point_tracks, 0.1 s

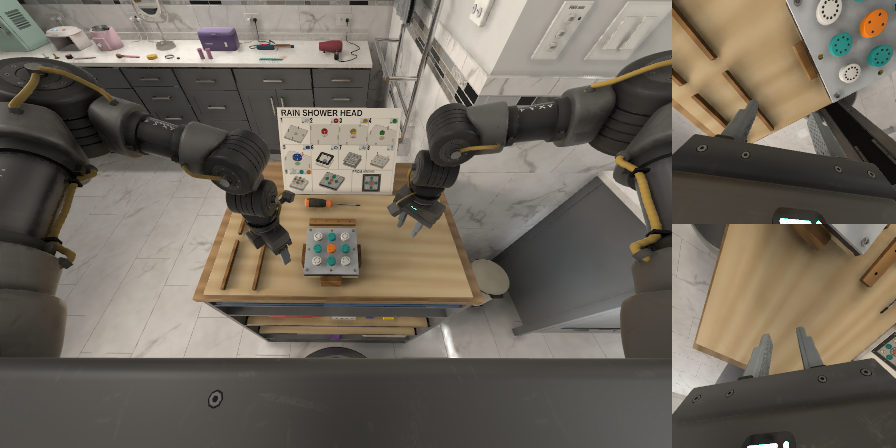R 200 10 624, 0 58 81, -70 -58 42, 35. L -156 69 594, 0 58 81, 70 58 -42, 70. Base. Head 0 54. Camera 649, 0 -58 -81
0: (420.1, 197.5, 0.526)
1: (415.1, 232.5, 0.612)
2: (398.8, 220.9, 0.635)
10: (264.3, 222.8, 0.497)
11: (286.4, 260.1, 0.576)
12: (266.4, 238.8, 0.613)
base: (0.000, 0.000, 0.000)
head: (0.001, 0.949)

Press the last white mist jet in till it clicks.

0: (420.3, 197.8, 0.528)
1: (415.3, 232.7, 0.614)
2: (398.9, 221.2, 0.637)
10: (241.3, 218.8, 0.496)
11: (266.4, 256.7, 0.575)
12: (247.5, 235.6, 0.612)
